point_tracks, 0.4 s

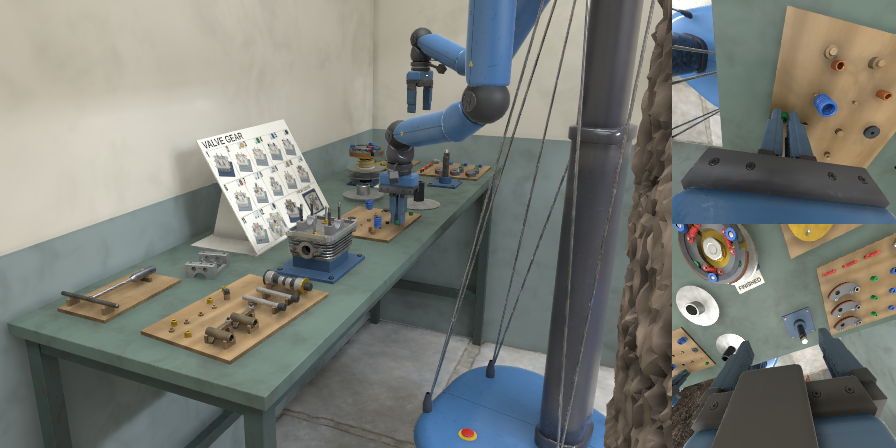R 284 -396 2008, 1 96 30, 60 -24 76, 94. L 165 -15 1573, 0 95 30, -90 -13 41, 11. Base. Camera 484, 0 -95 -30
0: (419.7, 70.6, 1.972)
1: (409.9, 108.5, 1.965)
2: (426.4, 105.5, 2.051)
10: (398.2, 173.4, 1.537)
11: (391.6, 216.7, 1.580)
12: (402.4, 218.1, 1.567)
base: (0.000, 0.000, 0.000)

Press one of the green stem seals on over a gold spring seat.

0: (419.7, 70.6, 1.972)
1: (409.9, 108.4, 1.964)
2: (426.4, 105.4, 2.051)
10: (395.0, 154.7, 1.509)
11: (390.2, 199.6, 1.549)
12: (397.4, 200.4, 1.541)
